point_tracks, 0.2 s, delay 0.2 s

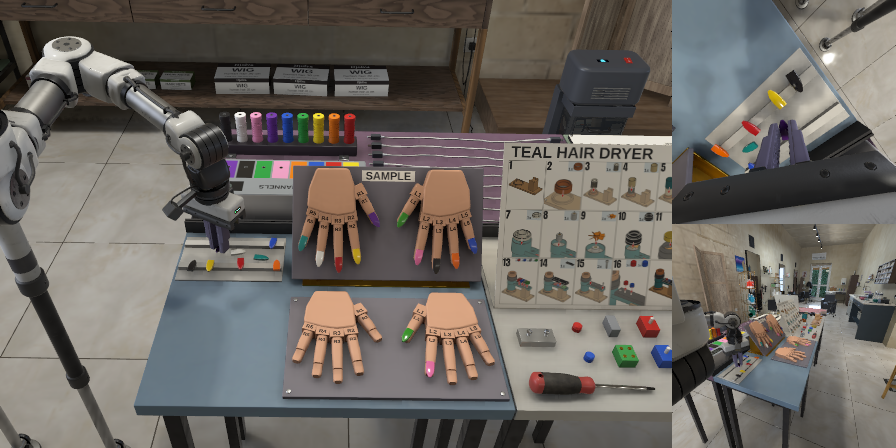R -228 39 1143, -1 77 64, -88 -31 36, 13. Base. Camera 1665, 2 -77 -64
0: (210.7, 193.8, 1.066)
1: (225.2, 245.6, 1.137)
2: (211.7, 240.2, 1.149)
base: (0.000, 0.000, 0.000)

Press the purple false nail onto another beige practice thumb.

0: (241.7, 199.5, 1.019)
1: (252.6, 251.5, 1.093)
2: (242.7, 249.3, 1.098)
